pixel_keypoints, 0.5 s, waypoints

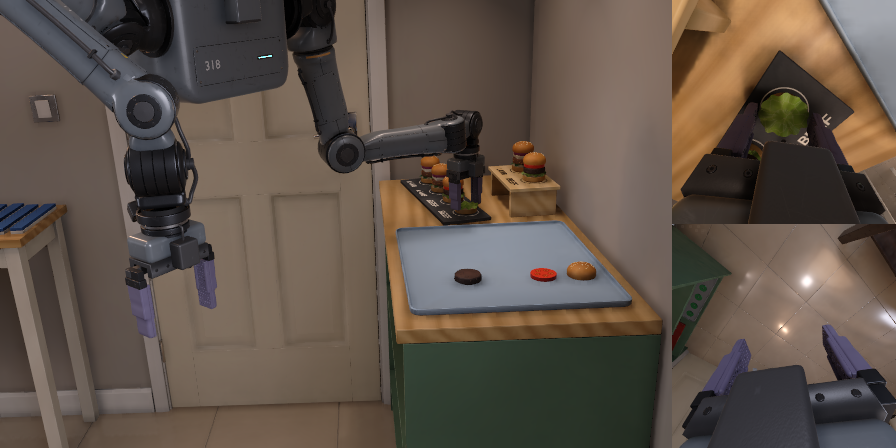R -219 123 957, 6 94 33, -64 28 -71, 94. L 345 -59 1829, 6 95 32, -81 24 -54, 66. Base. Camera 1460, -6 -94 -33

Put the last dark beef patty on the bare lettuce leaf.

L628389478616461478640450478 B500500500
